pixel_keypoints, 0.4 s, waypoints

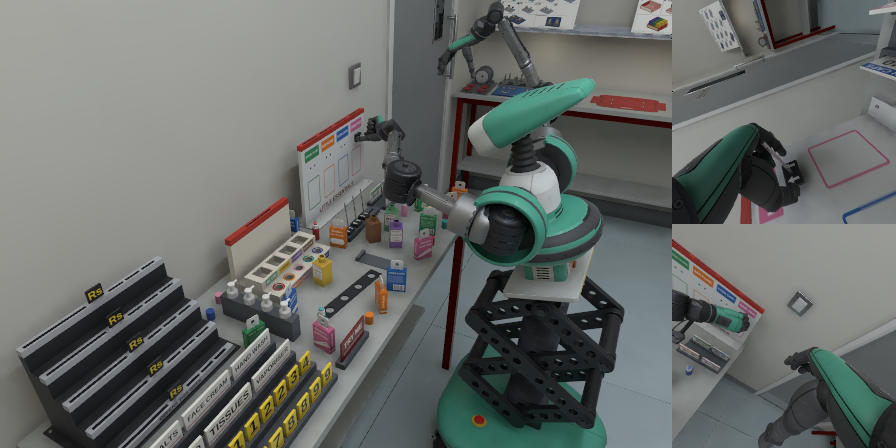R 414 -518 1715, 3 86 51, -85 -24 47, 96, tips 15 -12 123, 21 106 124, 4 106 125, -13 107 122, -28 104 102. L 99 -320 1817, -77 8 63, -54 47 -70, 28, tips 15 -17 124, 15 -77 125, 6 -43 74, -10 -41 65, -22 -39 58. Base. Camera 1675, -3 -86 -51

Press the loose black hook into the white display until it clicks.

R622219500t500500500 L555354503525370502533362506t500500500i499501500m500500499r500500501l501500502 B500500500
